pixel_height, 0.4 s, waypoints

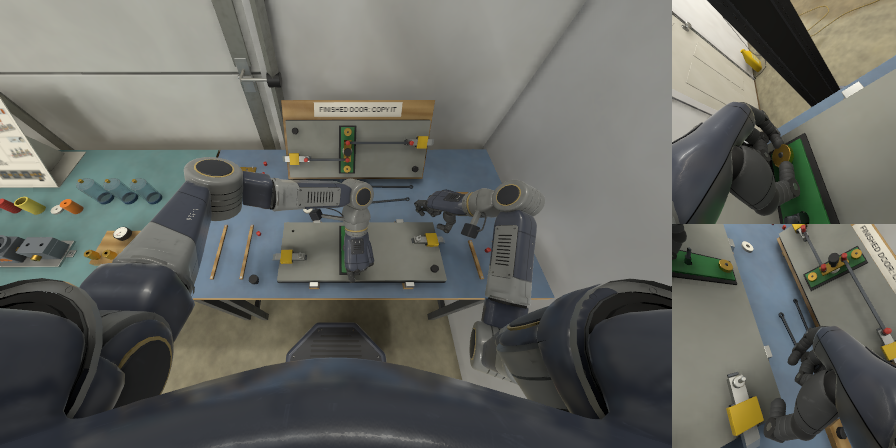R 277 583 341, 0 100 0, -70 0 71, 27, tips 16 18 107, 16 76 107, 7 44 74, -10 40 66, -21 39 59. L 42 651 222, 1 100 -1, -8 1 100, 7, tips 18 -32 106, 18 -63 107, 7 -44 64, -9 -41 57, -21 -40 52. Base. Head 0 60. Camera 692, 0 87 50, 100 0 0

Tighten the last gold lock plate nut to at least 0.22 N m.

R429221109500501500499t499500499i500500500m500500500r500500500l500500500 L350267042501588501493t502478487i505522487m500500499r499497499l500499499 B500500500 E500499
